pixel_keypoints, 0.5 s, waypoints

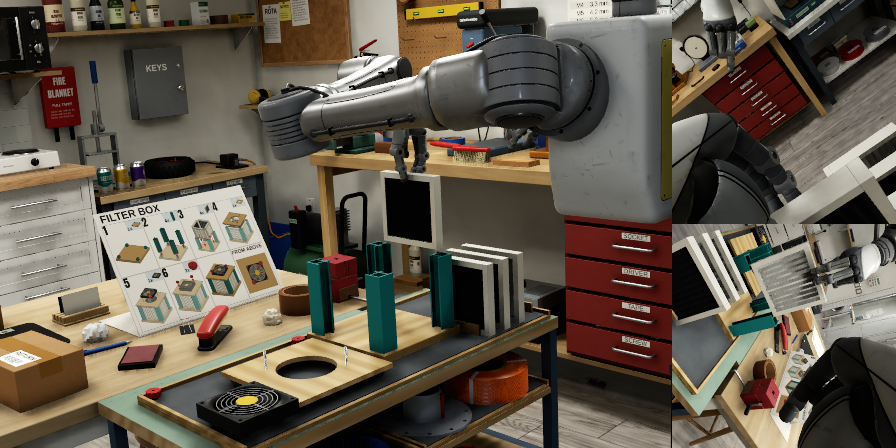R 439 -190 2068, -34 75 57, -76 14 -63, 25, tips 14 22 134, 16 80 135, 7 47 80, -11 43 71. L 152 -103 1786, 7 97 21, -72 20 -66, 14, tips 16 -34 134, 26 -64 136, 7 -65 135, -11 -46 60. Base. Camera 617, -7 -98 -21

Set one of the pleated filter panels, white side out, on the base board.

R706318500689379501675381499t500500500i500500500m500500500r500500499 L564338499565426501571424496t503475491i498513495m499512495r500501500 B500500500
